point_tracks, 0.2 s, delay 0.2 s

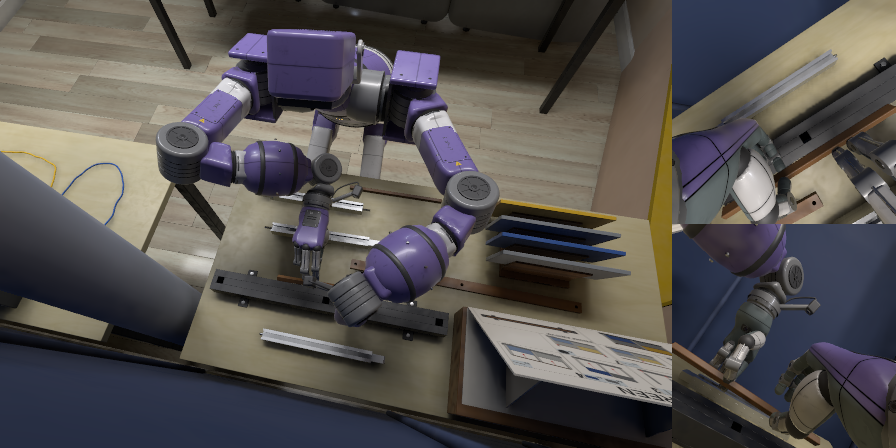R -47 104 826, -5 89 44, -22 42 -88, 22, tips 15 28 124, 24 65 125, 6 65 126, -10 40 66. L 29 142 836, 12 -38 92, 9 -91 -39, 2, tips 18 -34 106, 18 -58 108, 6 -45 65, -10 -38 59. Base. Camera 1657, -4 -42 -91
0: (315.1, 221.2, 0.773)
1: (316.0, 265.3, 0.845)
2: (310.8, 275.5, 0.808)
3: (0.015, 0.028, 0.124)
4: (0.024, 0.065, 0.125)
5: (0.006, 0.065, 0.126)
6: (-0.010, 0.040, 0.066)
10: (342.8, 320.4, 0.726)
11: (348.7, 282.7, 0.832)
12: (347.6, 291.0, 0.840)
13: (0.018, -0.034, 0.106)
14: (0.018, -0.058, 0.108)
15: (0.006, -0.045, 0.065)
16: (-0.010, -0.038, 0.059)
base: (0.000, 0.000, 0.000)

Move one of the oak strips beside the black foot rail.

0: (313.4, 229.9, 0.782)
1: (314.8, 272.9, 0.854)
2: (309.6, 283.3, 0.817)
4: (0.024, 0.066, 0.126)
10: (342.6, 320.4, 0.726)
11: (348.5, 283.0, 0.832)
12: (347.6, 290.7, 0.840)
13: (0.019, -0.038, 0.105)
14: (0.019, -0.054, 0.106)
15: (0.006, -0.045, 0.066)
